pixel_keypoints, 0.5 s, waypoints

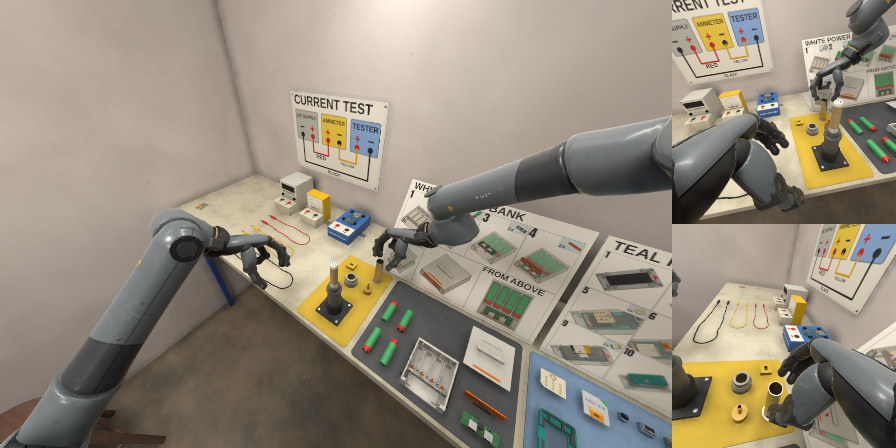R 139 102 650, -39 82 43, -39 -57 72, 40, tips 17 18 124, 26 75 124, 6 74 125, -13 41 66. L -152 116 542, 41 84 37, -46 53 -71, 60, tips 17 -8 124, 27 -85 125, 6 -85 125, -13 -40 66. Base. Head 3 38. Camera 574, 0 -79 -61

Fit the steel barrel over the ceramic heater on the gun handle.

R564509512547565521539550502t500508500i500492500m500488500r500500500 L410509500427587505446556495t500500500i500499500m500500500r500500501 B500500500
